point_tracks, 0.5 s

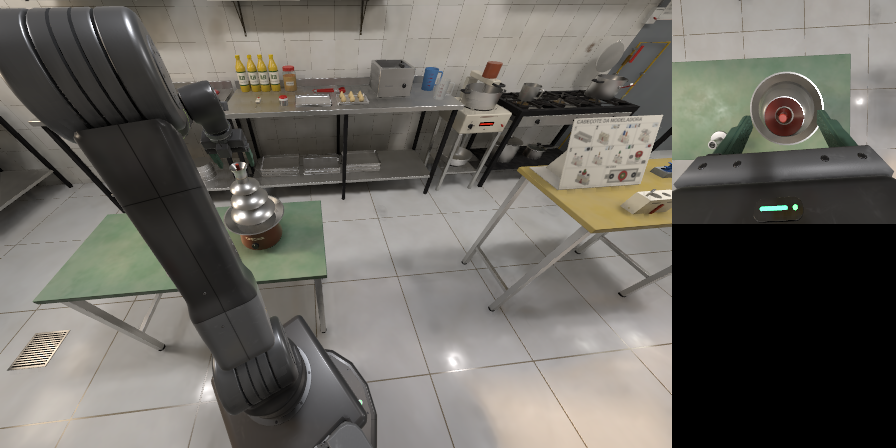R -328 -200 735, -6 40 92, 99 -10 11, 88. Base. Camera 1484, 0 -69 -72
0: (220.2, 134.2, 0.625)
1: (217.9, 163.2, 0.729)
2: (252.1, 160.8, 0.741)
base: (0.000, 0.000, 0.000)

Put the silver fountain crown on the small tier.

0: (208.6, 127.2, 0.550)
1: (207.9, 160.6, 0.654)
2: (246.0, 157.9, 0.666)
